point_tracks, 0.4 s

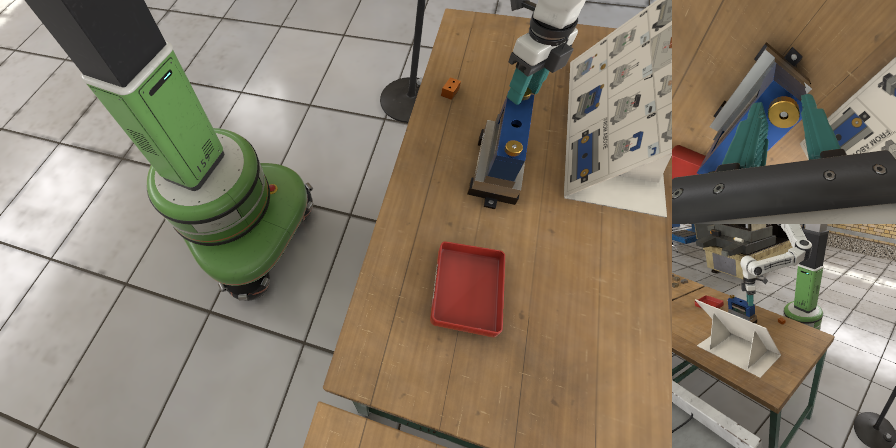R 366 -260 770, 9 48 87, 85 -50 19, 36. Base. Camera 1561, -8 -48 -87
0: (546.8, 33.8, 0.666)
1: (512.5, 95.5, 0.765)
2: (534.1, 83.1, 0.775)
base: (0.000, 0.000, 0.000)

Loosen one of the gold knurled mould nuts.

0: (547.1, 33.6, 0.665)
1: (508.9, 85.9, 0.777)
2: (538.6, 92.6, 0.762)
